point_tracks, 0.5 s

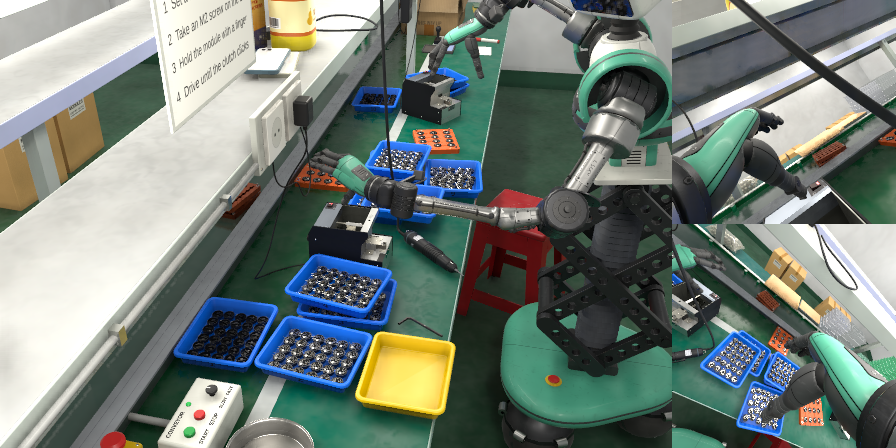R 300 -376 1713, 2 86 51, -97 -11 23, 96, tips 15 -12 123, 21 106 124, 4 106 125, -13 107 122, -28 104 102. L -7 -105 1615, -56 22 80, 51 85 12, 96, tips 15 12 123, 21 -106 124, 4 -106 125, -13 -107 122, -28 -104 102. Camera 952, -2 -86 -51
0: (459.0, 23.1, 1.651)
1: (479.4, 73.1, 1.699)
2: (432.4, 70.3, 1.726)
3: (0.015, -0.012, 0.123)
4: (0.021, 0.106, 0.124)
5: (0.004, 0.106, 0.125)
6: (-0.013, 0.107, 0.122)
7: (-0.028, 0.104, 0.102)
10: (362.0, 163.8, 1.519)
11: (344.4, 199.5, 1.622)
12: (319.3, 156.9, 1.608)
13: (0.015, 0.012, 0.123)
14: (0.021, -0.106, 0.124)
15: (0.004, -0.106, 0.125)
16: (-0.013, -0.107, 0.122)
17: (-0.028, -0.104, 0.102)

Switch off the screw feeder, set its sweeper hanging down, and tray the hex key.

0: (459.3, 23.0, 1.651)
1: (479.7, 73.1, 1.698)
2: (432.7, 70.3, 1.725)
10: (357.7, 161.9, 1.525)
11: (339.8, 197.5, 1.628)
12: (315.2, 154.8, 1.614)
